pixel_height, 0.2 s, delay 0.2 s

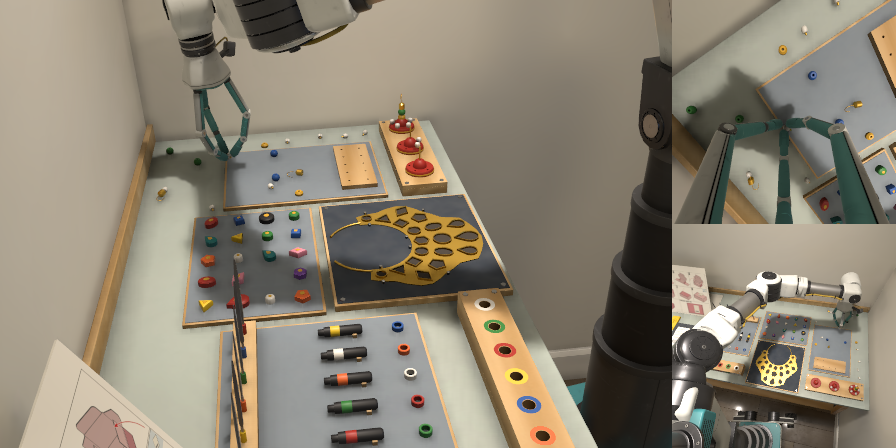R -229 612 1260, 11 99 8, 54 1 -84, 7, tips 0 -9 200, 9 5 200, -9 5 200. Base. Camera 658, -2 53 85, 100 4 0

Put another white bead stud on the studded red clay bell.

R276144055532551479493t500500500i494499498m507499498 B500500500
